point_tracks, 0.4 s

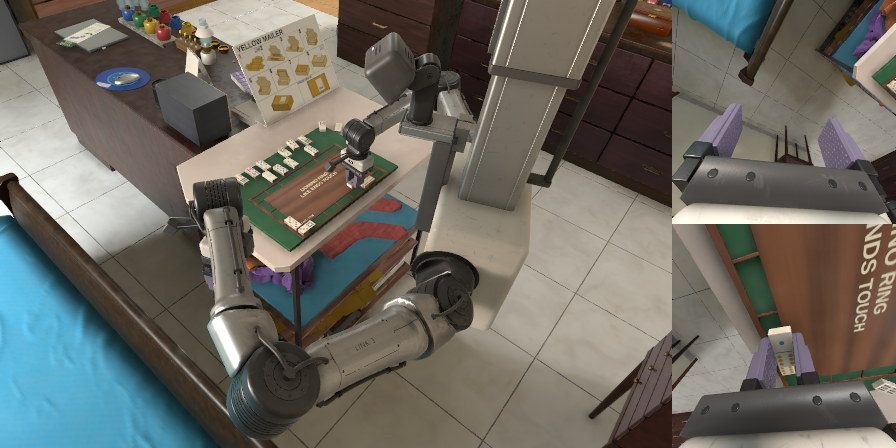R 61 -142 1472, -4 69 72, -70 -53 48, 23. L -203 81 896, -3 70 72, 31 -67 67, 94. Base. Camera 1010, 3 -69 -72
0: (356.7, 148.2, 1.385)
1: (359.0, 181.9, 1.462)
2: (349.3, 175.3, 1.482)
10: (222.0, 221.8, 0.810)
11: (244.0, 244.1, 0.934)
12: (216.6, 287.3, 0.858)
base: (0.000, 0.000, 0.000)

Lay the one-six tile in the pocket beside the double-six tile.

0: (358.5, 152.1, 1.383)
1: (360.3, 185.2, 1.461)
2: (351.2, 179.8, 1.477)
10: (222.0, 221.6, 0.810)
11: (243.9, 243.9, 0.934)
12: (216.6, 287.1, 0.858)
